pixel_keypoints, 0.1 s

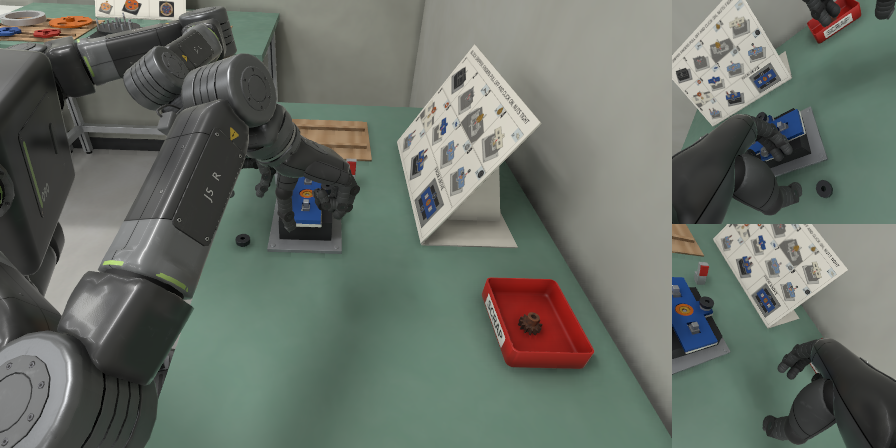R -31 -14 612, -4 78 62, 86 -28 42, 56, tips 15 12 125, 24 82 125, 6 82 125, -10 40 66, -21 39 59. L -160 -61 767, -3 79 61, -97 12 -19, 35, tips 15 -22 124, 24 -72 125, 6 -72 125, -10 -40 66, -22 -39 60. Base. Camera 557, 4 -78 -62

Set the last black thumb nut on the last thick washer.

R478368500450496499501473502t500500500i500500500m500500500r500500500l500500500 L395383522385478515419468525t500500500i500500500m500499500r500500500l500500500 B500500500
